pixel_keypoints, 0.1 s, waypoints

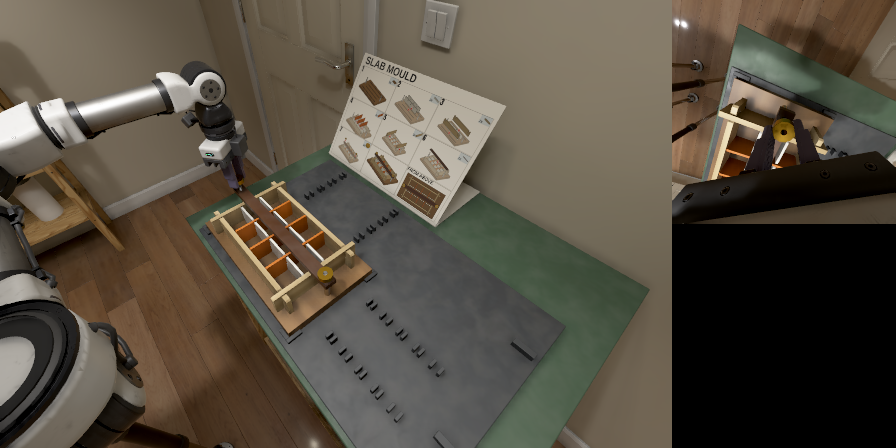R -235 -109 743, 4 67 74, 24 -73 64, 27. Base. Camera 596, -4 -67 -74

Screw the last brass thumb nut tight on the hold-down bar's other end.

R386368507399437518403429494 B500500500
